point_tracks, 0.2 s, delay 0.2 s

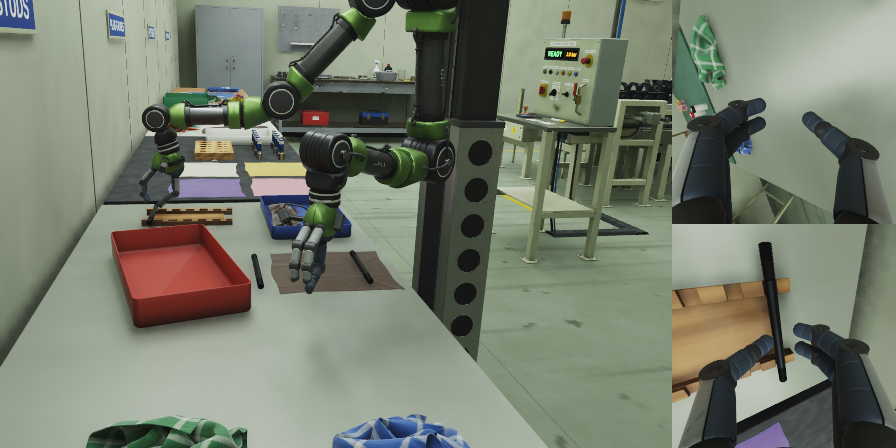R -521 -69 1687, -41 89 19, -90 -35 -27, 22, tips 0 -20 145, 12 19 146, -12 19 146. L -53 99 1049, -22 90 -37, 21 42 88, 40, tips 0 29 145, 12 -28 146, -12 -28 146. Base. Camera 1316, 4 -96 -29
0: (168.1, 160.6, 1.664)
1: (160.5, 201.5, 1.693)
2: (146.2, 196.2, 1.682)
3: (0.000, -0.020, 0.145)
4: (0.012, 0.019, 0.146)
5: (-0.012, 0.019, 0.146)
10: (320.9, 217.9, 1.094)
11: (309.4, 283.8, 1.076)
12: (300.7, 272.6, 1.023)
13: (0.000, 0.029, 0.145)
14: (0.012, -0.028, 0.146)
15: (-0.012, -0.028, 0.146)
base: (0.000, 0.000, 0.000)

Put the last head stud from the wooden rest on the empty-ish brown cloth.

0: (164.0, 166.7, 1.666)
1: (159.7, 207.8, 1.698)
2: (145.1, 203.6, 1.687)
10: (320.8, 217.9, 1.094)
11: (309.4, 283.9, 1.076)
12: (300.7, 272.6, 1.023)
13: (0.000, 0.030, 0.145)
